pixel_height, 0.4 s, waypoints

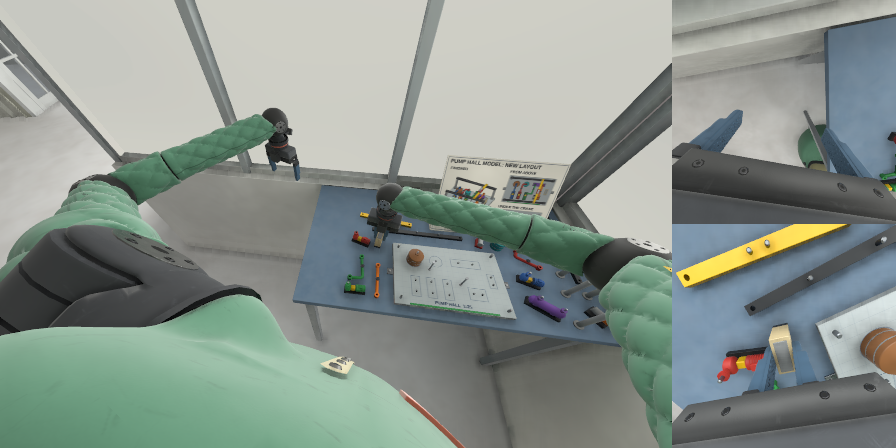R 169 702 498, 0 100 0, 93 0 -36, 23. L -205 584 731, 0 100 0, 86 0 -50, 110. Base. Camera 753, 0 78 62, 100 0 0

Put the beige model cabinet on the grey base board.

R388225122500499500490 L285171169500500500500 B500500500
